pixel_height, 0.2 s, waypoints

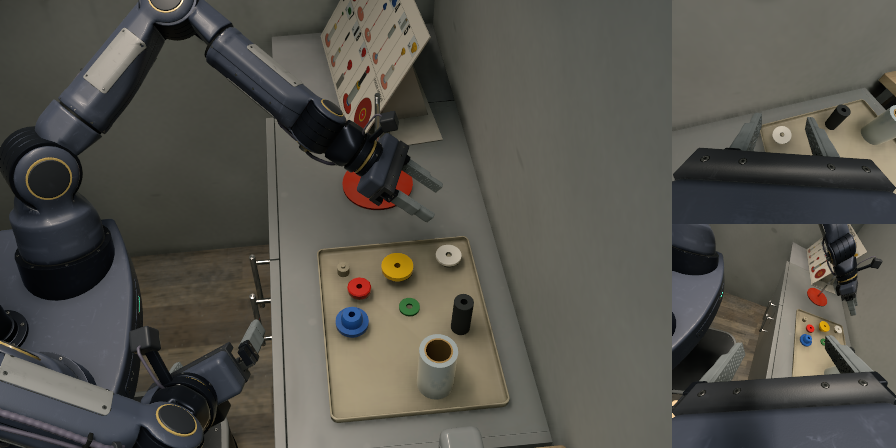R -185 803 486, 7 57 82, 87 -43 23, 110. L 116 917 840, 80 55 -24, -29 0 -96, 59. Base. Camera 1074, -3 76 65, 100 4 0

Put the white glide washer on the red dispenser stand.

R216351271500500500500 L431204145500500500507 B500500500
